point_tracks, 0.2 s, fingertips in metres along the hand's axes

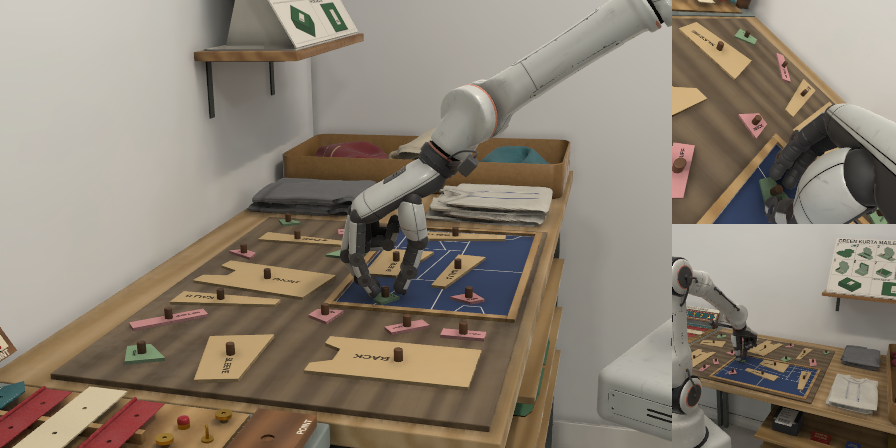R 78 89 1385, 3 96 28, -99 0 10, 20, tips 22 46 176, 33 87 178, 9 87 178, -14 57 94, -30 55 85. Base. Camera 503, -3 -96 -27
0: (384.7, 205.4, 1.352)
1: (398.8, 280.8, 1.383)
2: (372.6, 280.6, 1.387)
3 thumb: (0.022, 0.046, 0.176)
4 index: (0.033, 0.087, 0.178)
5 middle: (0.009, 0.087, 0.178)
6 ring: (-0.014, 0.057, 0.094)
7 little: (-0.030, 0.055, 0.085)
base: (0.000, 0.000, 0.000)

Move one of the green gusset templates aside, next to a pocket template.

0: (384.5, 205.6, 1.352)
1: (395.8, 281.0, 1.383)
2: (375.4, 280.8, 1.386)
3 thumb: (0.022, 0.051, 0.176)
4 index: (0.033, 0.082, 0.178)
5 middle: (0.009, 0.082, 0.178)
6 ring: (-0.014, 0.056, 0.094)
7 little: (-0.030, 0.055, 0.084)
